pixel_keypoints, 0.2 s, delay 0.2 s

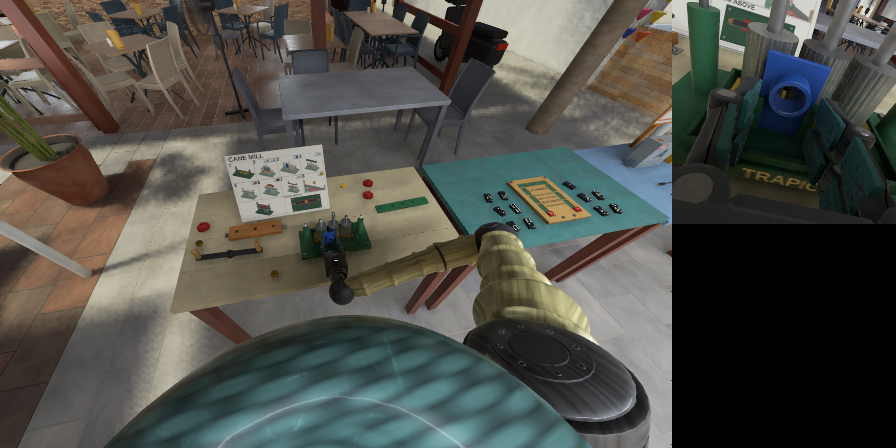R -22 85 941, -18 -59 79, 98 -14 13, 50. Base. Head -17 51. Camera 843, 0 -63 -78

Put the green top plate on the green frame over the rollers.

R498548412486517430504518430 B500500500
